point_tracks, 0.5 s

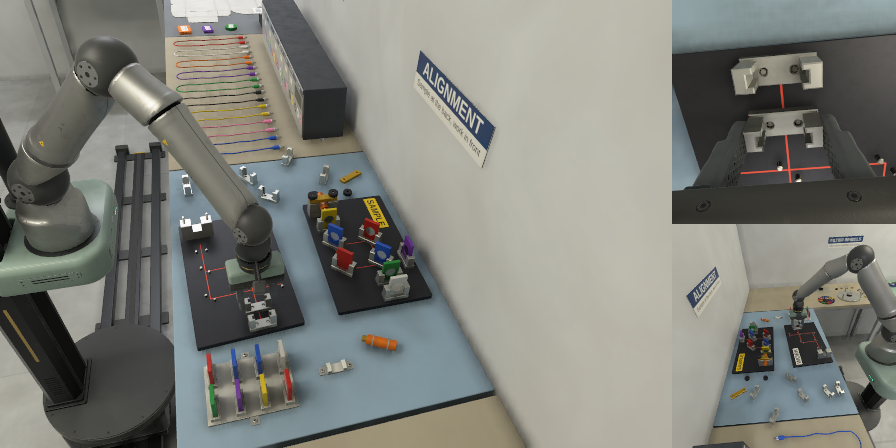R -170 166 1029, -6 74 67, -94 18 -28, 57. Base. Camera 869, 7 -74 -67
0: (253.7, 261.7, 0.948)
1: (273.9, 295.5, 1.040)
2: (238.9, 303.3, 1.018)
base: (0.000, 0.000, 0.000)

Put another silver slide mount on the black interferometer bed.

0: (253.7, 262.3, 0.949)
1: (276.8, 295.3, 1.043)
2: (235.9, 304.5, 1.017)
